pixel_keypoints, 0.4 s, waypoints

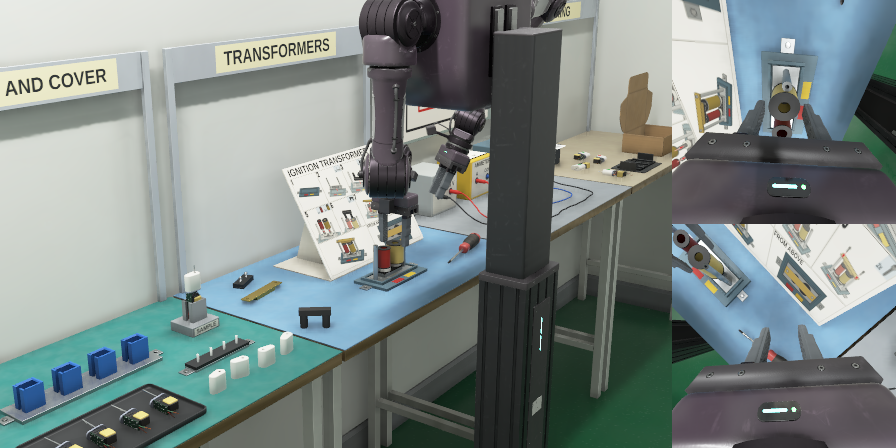R 271 -87 2375, -40 90 17, -22 -28 93, 40. L 146 37 2209, 2 96 29, 78 17 -60, 54. Base. Camera 774, -1 -96 -29

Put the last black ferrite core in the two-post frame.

R618389500 L546435471554510472538502472 B500500500
